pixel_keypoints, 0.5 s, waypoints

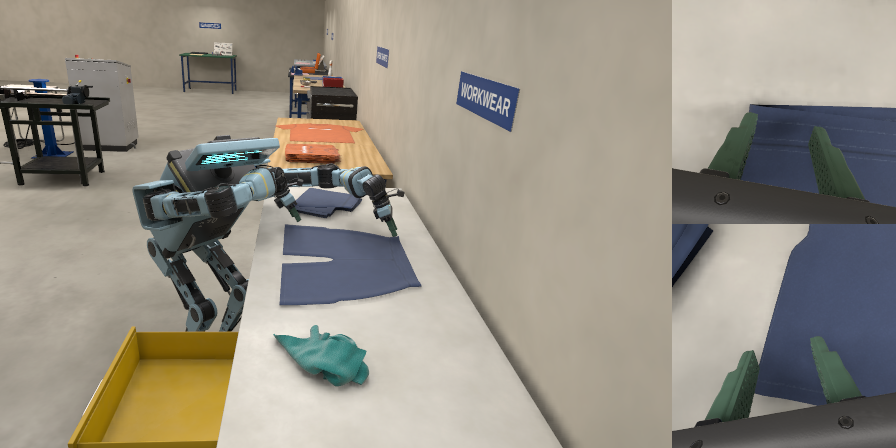R -171 -33 1981, 38 75 54, 44 37 -82, 48. L 237 27 1909, 42 85 31, -11 39 -91, 48. Base. Camera 1614, 5 -92 -39

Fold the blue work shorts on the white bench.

R447467509456494509462503509 L546482511558525510558514510 B500500500
